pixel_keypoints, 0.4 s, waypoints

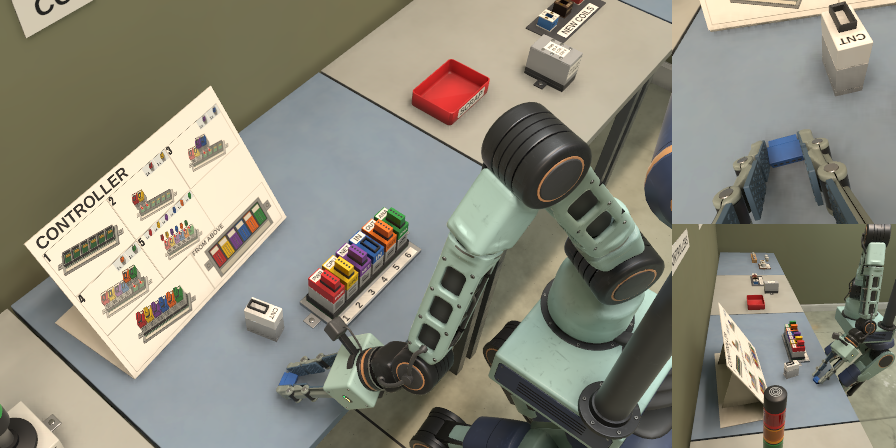R -67 255 1251, -66 23 71, 36 -73 58, 30. Base. Camera 1167, 0 -62 -79

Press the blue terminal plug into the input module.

R478693466446726487452712473
